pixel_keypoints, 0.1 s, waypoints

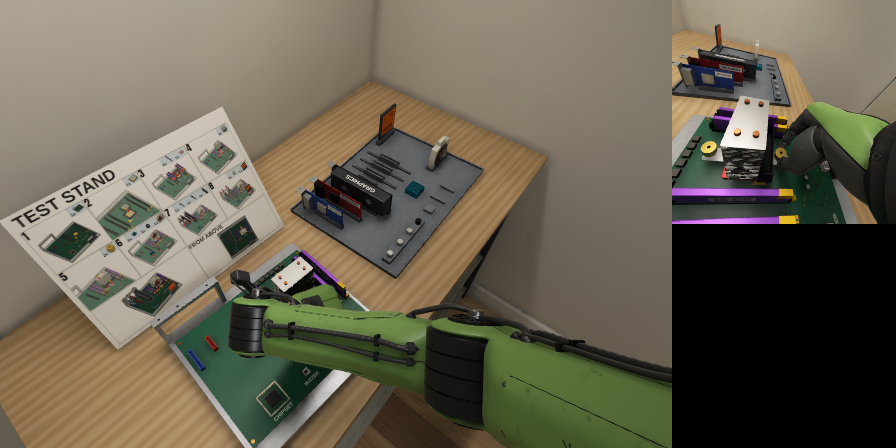R -42 162 734, -10 39 92, 90 -35 25, 3, tips 9 35 125, 18 60 126, 6 45 70, -10 41 63. Base. Camera 730, 0 -63 -78

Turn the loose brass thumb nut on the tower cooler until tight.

R481606500473629501481624499t506497500i496503500m500500499r500500500 B500500500
